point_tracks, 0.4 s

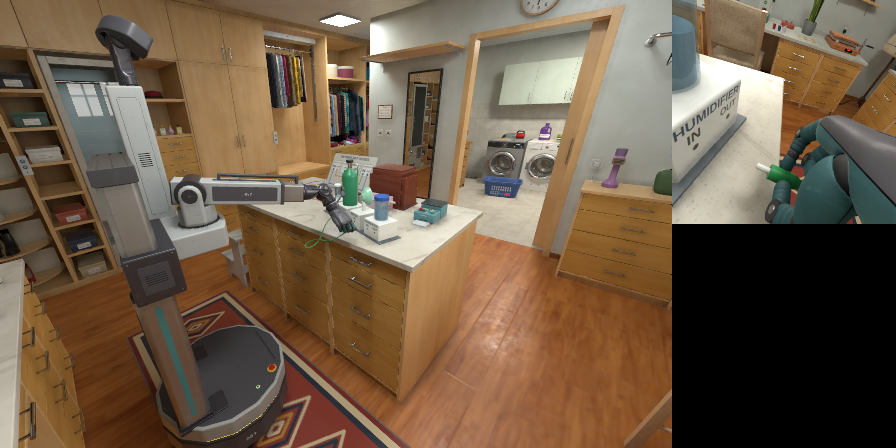R 67 40 1312, 31 80 52, 48 34 -81, 0, tips 18 37 104, 22 61 106, 7 32 69, -7 28 63, -17 31 55. Base. Camera 1475, -3 -92 -39
0: (341.6, 210.9, 1.249)
1: (347.9, 230.7, 1.320)
2: (350.1, 232.2, 1.304)
3: (0.018, 0.037, 0.104)
4: (0.022, 0.061, 0.106)
5: (0.007, 0.032, 0.069)
6: (-0.007, 0.028, 0.063)
7: (-0.017, 0.031, 0.055)
base: (0.000, 0.000, 0.000)

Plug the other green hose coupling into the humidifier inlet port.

0: (350.7, 212.5, 1.269)
1: (354.7, 231.2, 1.346)
2: (356.7, 233.2, 1.331)
3: (0.020, 0.054, 0.091)
4: (0.023, 0.041, 0.092)
5: (0.007, 0.032, 0.070)
6: (-0.008, 0.028, 0.062)
7: (-0.017, 0.031, 0.057)
